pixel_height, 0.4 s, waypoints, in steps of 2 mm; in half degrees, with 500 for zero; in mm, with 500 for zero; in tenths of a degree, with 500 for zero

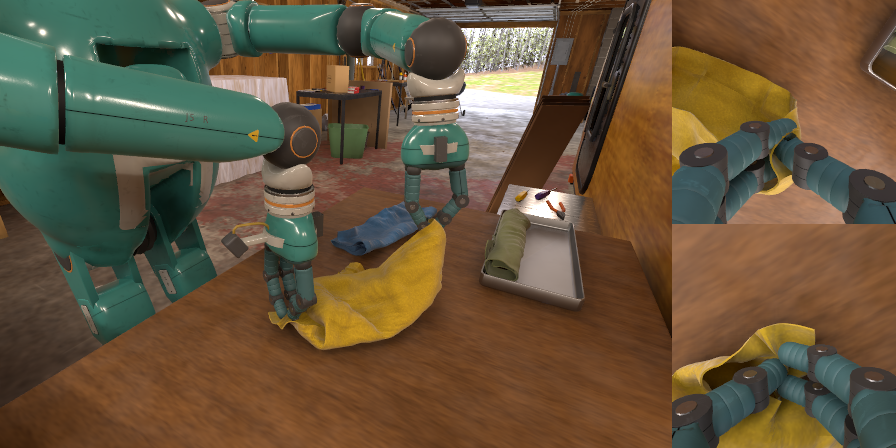R -52 312 407, -1 100 1, -58 -1 81, 0, tips 0 -7 145, 12 5 147, -12 2 146. L 151 215 482, 12 99 -8, 99 -12 -4, 0, tips 0 3 144, 12 0 146, -12 -2 146. Base. Camera 1138, 1 41 91, 100 -3 0

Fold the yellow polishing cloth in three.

R289302417500500500501t500528481i500477487m500480488 L433225461500500500500t500474482i500522486m500522487 B500500500
